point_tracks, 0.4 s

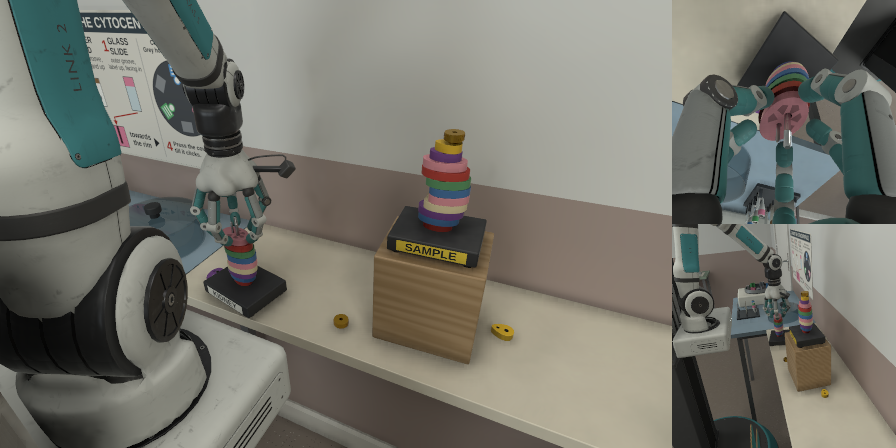R -177 10 727, 0 85 53, -82 30 -48, 48, tips 0 -28 146, 33 -11 146, 17 25 146, -22 31 146, -33 -11 146. Camera 523, -3 -86 -51
0: (226.0, 166.3, 0.664)
1: (253.3, 222.6, 0.744)
2: (217.5, 234.4, 0.711)
3: (0.000, -0.028, 0.146)
4: (0.033, -0.011, 0.146)
5: (0.017, 0.025, 0.146)
6: (-0.022, 0.031, 0.146)
7: (-0.033, -0.011, 0.146)

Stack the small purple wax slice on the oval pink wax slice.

0: (220.5, 137.4, 0.638)
1: (253.9, 197.6, 0.722)
2: (207.2, 211.5, 0.681)
3: (0.000, -0.039, 0.146)
4: (0.039, -0.012, 0.147)
5: (0.023, 0.032, 0.146)
6: (-0.025, 0.035, 0.147)
7: (-0.039, -0.012, 0.147)
